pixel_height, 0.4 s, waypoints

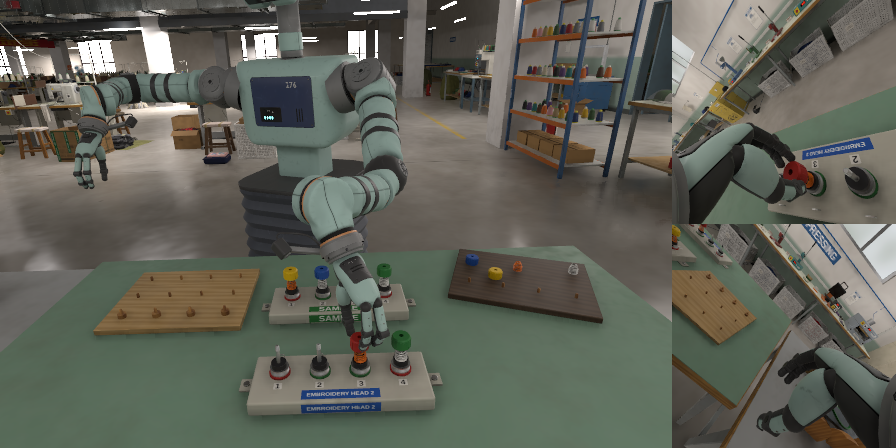R -592 254 962, -1 100 0, -8 0 -100, 50, tips 12 8 105, 20 71 106, 5 70 106. L 22 369 482, 1 100 -2, -59 2 81, 23, tips 13 -18 105, 20 -53 106, 6 -54 98. Base. Camera 457, -1 37 93, 100 3 0

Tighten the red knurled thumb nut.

R095179203500500500501t500500500i500500500m500500500 L360344070503539501501t500498500i500500499m500496508 B500500500
